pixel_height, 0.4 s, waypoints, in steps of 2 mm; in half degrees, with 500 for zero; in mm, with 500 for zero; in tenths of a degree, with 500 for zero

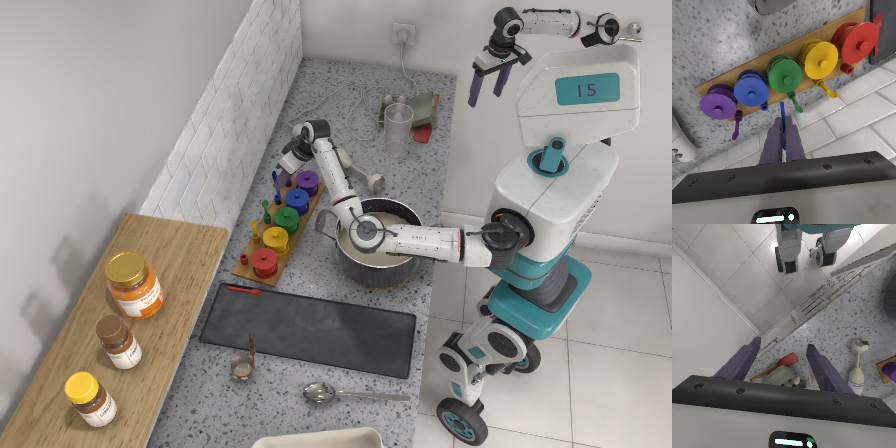R 437 1126 1412, -4 100 6, -86 0 -50, 85. L -174 1253 1179, -45 89 13, -53 -15 -84, 6. Base. Camera 2320, -1 77 63, 100 1 0

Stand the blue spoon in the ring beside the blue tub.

R484096597 L276177518519473500494 B500500500
